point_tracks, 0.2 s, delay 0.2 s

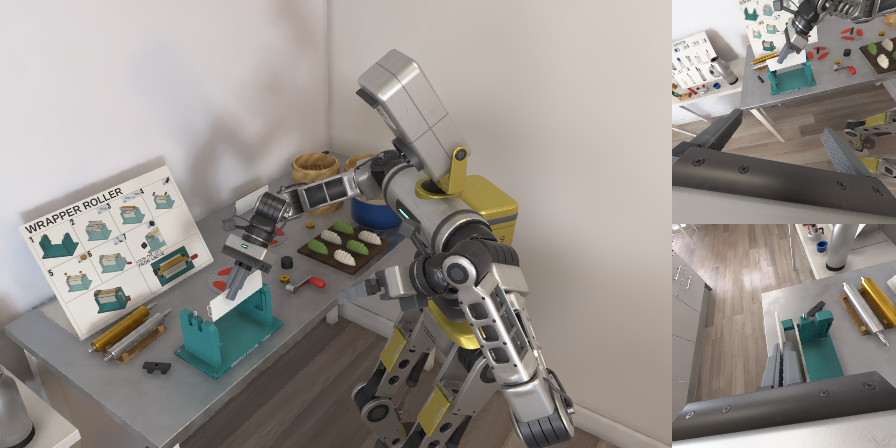R -232 152 1246, -42 90 -13, -81 -30 51, 2. L 57 126 1005, -68 31 67, 71 4 70, 110. Base. Camera 1794, -1 -86 -51
0: (252.6, 242.9, 1.262)
1: (232.4, 294.5, 1.241)
2: (225.2, 290.9, 1.252)
10: (420.0, 277.6, 0.925)
11: (390.9, 292.8, 1.051)
12: (341.1, 296.0, 0.960)
base: (0.000, 0.000, 0.000)

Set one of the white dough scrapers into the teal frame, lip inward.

0: (252.8, 246.7, 1.266)
1: (232.4, 298.1, 1.245)
2: (225.8, 294.7, 1.256)
